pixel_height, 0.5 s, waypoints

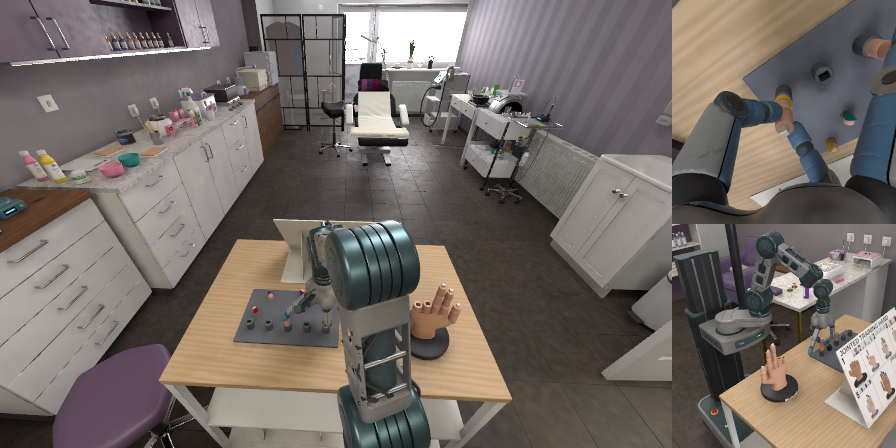R -31 660 447, 0 100 0, -15 0 99, 12, tips 0 -15 156, 121 0 141, 0 16 156, -121 0 141. Base. Camera 752, 0 59 81, 100 0 0

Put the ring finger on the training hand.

R332303144500500500488t500525483i489500509m500463471r513500510 B500500500
